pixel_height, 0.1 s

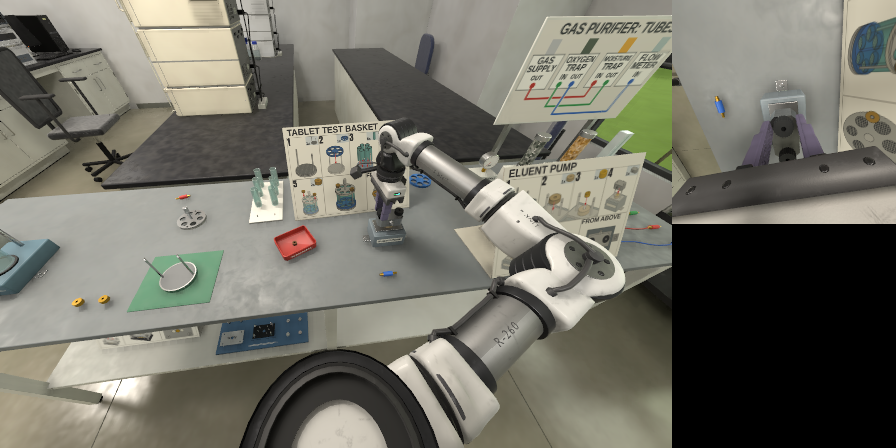R 133 441 479, -1 100 0, -25 0 97, 33. Base. Camera 558, 0 72 70, 100 0 0

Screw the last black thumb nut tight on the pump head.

R381210116500439500500 B500500500
